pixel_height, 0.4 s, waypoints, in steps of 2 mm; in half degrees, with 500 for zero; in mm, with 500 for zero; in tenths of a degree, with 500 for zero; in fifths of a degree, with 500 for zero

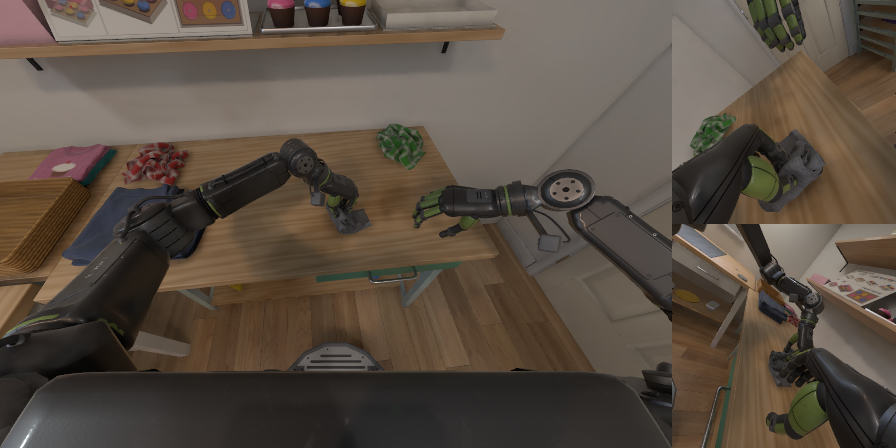R 221 427 294, -29 95 9, -91 -31 27, 52, tips 15 13 124, 21 80 125, 4 81 126, -12 81 122, -28 82 109. L 16 504 400, -5 100 -1, -96 -5 -27, 6, tips 16 -31 125, 22 -54 127, 5 -52 125, -12 -47 122, -28 -49 109. Base. Head 0 54. Camera 1420, 0 81 58, 100 0 0

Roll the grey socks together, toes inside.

R431227497500500500499t501500500i500500500m500500500r500500500l500499501 L347209462494501522494t503461483i496523489m500509496r500503498l500499500 E501500
